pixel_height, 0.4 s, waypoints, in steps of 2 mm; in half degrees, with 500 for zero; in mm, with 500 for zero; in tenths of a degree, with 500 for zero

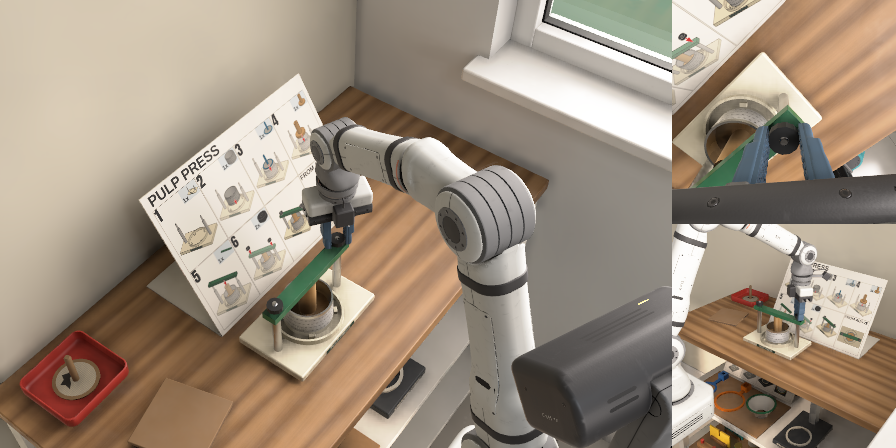R 10 1112 968, 1 100 0, 96 -1 30, 26. Base. Camera 2061, 1 74 67, 100 -1 0

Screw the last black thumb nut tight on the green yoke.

R337237474500588500491 B500500500
